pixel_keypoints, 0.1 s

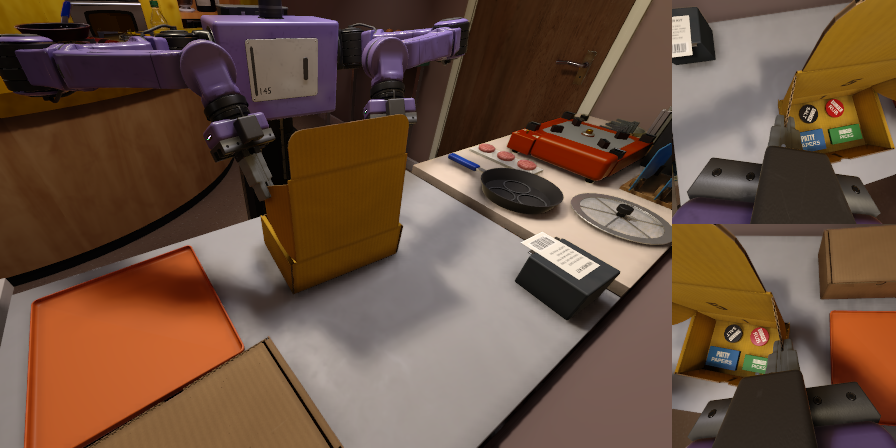R -119 -55 507, 39 90 17, -67 41 -62, 2. L 118 -125 615, 10 99 4, -98 10 -14, 2. Base. Camera 467, 4 -79 -62

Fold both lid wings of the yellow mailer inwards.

R410351554439447524431451534 L536326513545412506551409509
